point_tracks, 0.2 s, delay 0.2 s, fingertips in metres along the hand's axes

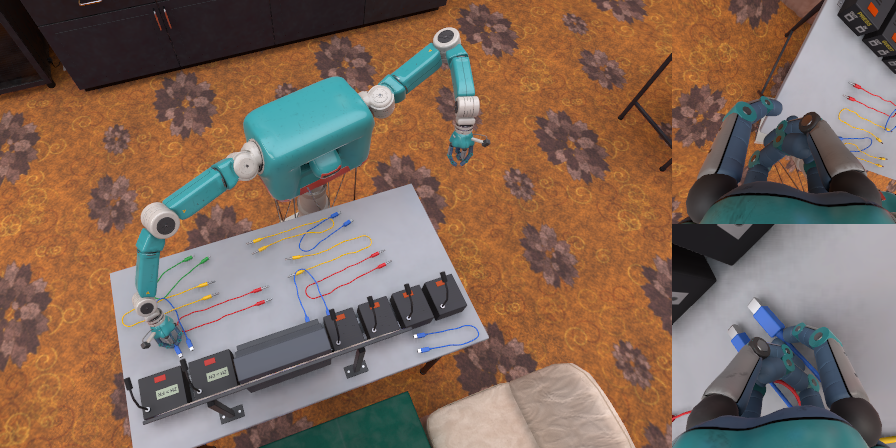R -569 423 1630, 26 78 57, -45 -43 78, 0, tips 0 16 97, 8 0 122, 0 -15 75, -6 0 121. L 443 -221 1667, 4 79 61, 10 61 -79, 0, tips 0 -15 98, 12 0 123, 0 15 76, -12 0 123. Base. Camera 1659, 1 -47 -88
0: (157.4, 320.8, 1.561)
1: (174.2, 344.8, 1.623)
2: (173.2, 341.2, 1.638)
3 thumb: (0.000, 0.016, 0.097)
4 index: (0.008, 0.000, 0.122)
5 middle: (0.000, -0.015, 0.075)
6 ring: (-0.006, 0.000, 0.121)
10: (462.2, 131.5, 1.594)
11: (458.7, 163.2, 1.659)
12: (456.9, 160.5, 1.675)
13 thumb: (0.000, -0.015, 0.098)
14 index: (0.012, 0.000, 0.123)
15 middle: (0.000, 0.015, 0.076)
16 ring: (-0.012, 0.000, 0.123)
base: (0.000, 0.000, 0.000)

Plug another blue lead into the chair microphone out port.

0: (154.2, 313.2, 1.528)
1: (171.5, 338.1, 1.589)
2: (170.5, 334.5, 1.604)
3 thumb: (0.000, 0.023, 0.085)
4 index: (-0.006, 0.000, 0.114)
5 middle: (0.000, -0.017, 0.079)
6 ring: (0.007, 0.000, 0.112)
10: (462.2, 131.5, 1.593)
11: (458.6, 163.2, 1.659)
12: (456.9, 160.5, 1.675)
13 thumb: (0.000, -0.023, 0.086)
15 middle: (0.000, 0.017, 0.079)
base: (0.000, 0.000, 0.001)
